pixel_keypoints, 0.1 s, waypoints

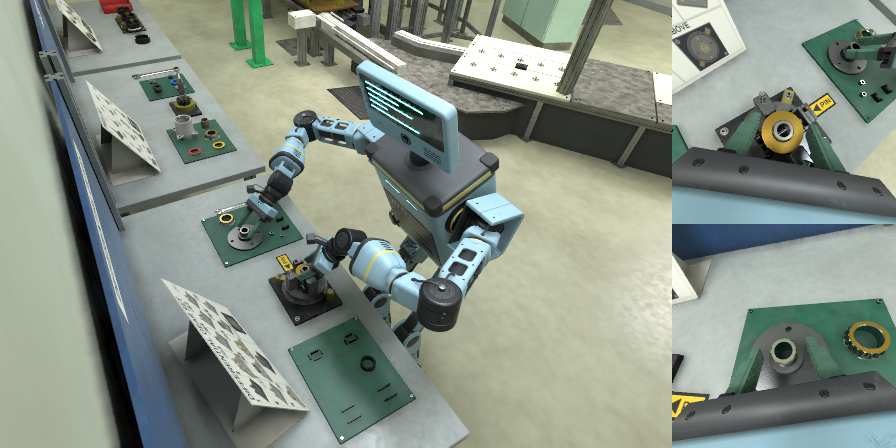R -322 20 1537, -60 80 5, -67 -53 52, 60. L -96 135 1324, -66 42 62, 25 -66 71, 64. Base. Camera 1134, 5 -72 -69

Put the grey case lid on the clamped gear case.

R429468501416517501403499501 L493542500472549499464579500 B500500500
